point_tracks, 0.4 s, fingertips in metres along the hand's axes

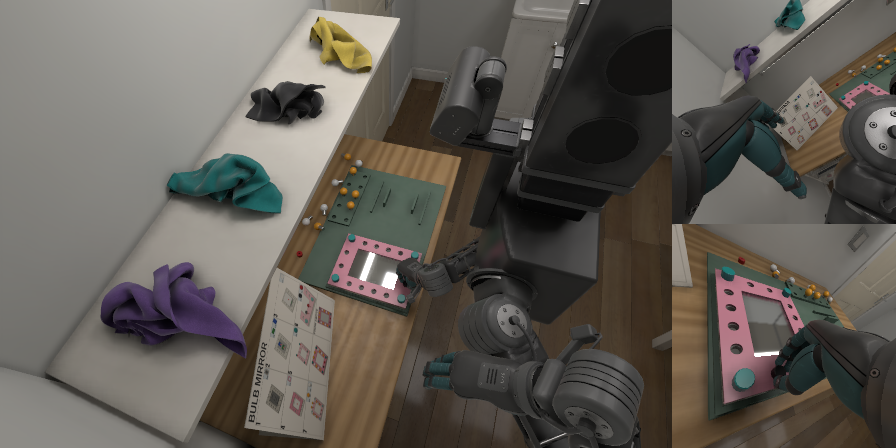R 233 191 1270, 11 54 84, -48 -71 52, 14, tips 15 31 124, 24 61 126, 6 60 126, -10 43 56. L 214 252 617, 11 54 84, 93 25 -28, 96, tips 15 12 123, 21 -106 124, 4 -106 125, -13 -107 122. Base. Camera 1250, -11 -54 -84
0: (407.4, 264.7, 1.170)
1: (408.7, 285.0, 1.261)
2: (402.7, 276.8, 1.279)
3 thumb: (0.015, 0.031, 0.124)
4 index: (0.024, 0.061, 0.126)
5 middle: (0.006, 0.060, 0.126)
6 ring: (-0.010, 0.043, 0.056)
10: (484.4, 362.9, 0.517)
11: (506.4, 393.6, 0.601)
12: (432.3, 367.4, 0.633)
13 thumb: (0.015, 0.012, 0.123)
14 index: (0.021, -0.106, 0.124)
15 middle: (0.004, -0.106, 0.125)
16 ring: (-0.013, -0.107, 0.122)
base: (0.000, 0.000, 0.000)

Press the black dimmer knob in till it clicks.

0: (407.4, 264.3, 1.168)
1: (410.2, 286.7, 1.255)
2: (401.3, 274.6, 1.281)
3 thumb: (0.015, 0.021, 0.123)
4 index: (0.023, 0.071, 0.125)
5 middle: (0.006, 0.070, 0.125)
6 ring: (-0.010, 0.041, 0.059)
10: (484.4, 362.9, 0.517)
11: (506.4, 393.6, 0.601)
12: (432.2, 367.4, 0.633)
